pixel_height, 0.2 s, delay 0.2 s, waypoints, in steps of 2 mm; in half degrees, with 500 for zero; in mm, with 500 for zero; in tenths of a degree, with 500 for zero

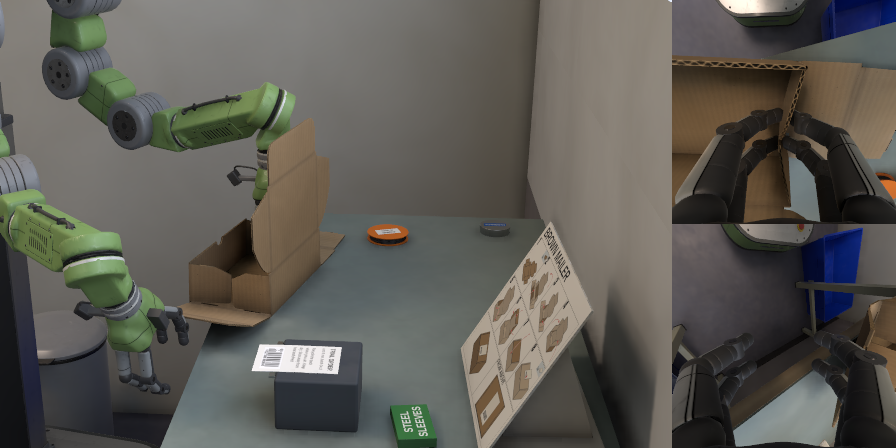R -258 744 1390, 25 85 47, 24 -52 82, 67, tips 18 -42 147, 18 42 147, -18 41 146, -18 -42 147. L -100 701 1760, 4 100 -2, 33 0 95, 0, tips 18 6 146, 18 -7 145, -18 -9 145, -18 4 145. Base. Camera 1519, 0 35 94, 100 0 0

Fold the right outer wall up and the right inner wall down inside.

R168304425477501519502t500500500i500500500m500502500 L278249403501500502500t500488494i500517492m500516493r500485493 B500500500
